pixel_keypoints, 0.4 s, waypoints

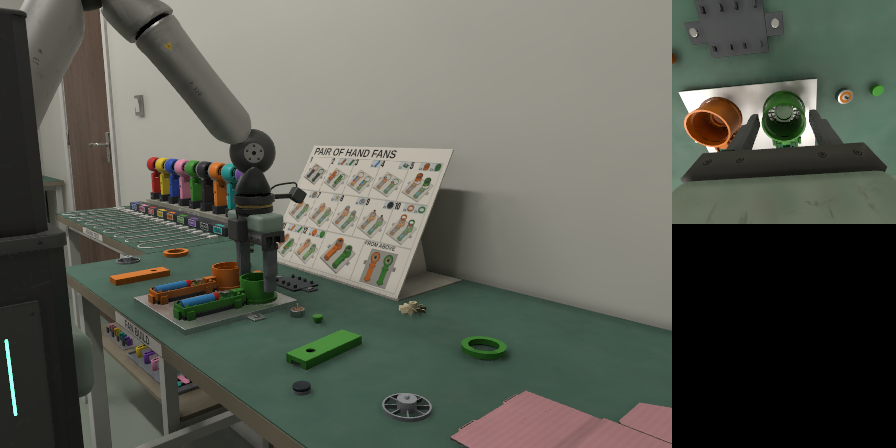R -139 98 930, 1 98 17, 65 13 -75, 71. Base. Camera 304, -1 -98 -18

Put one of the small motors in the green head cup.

R426446477414543478443557477 B500500500
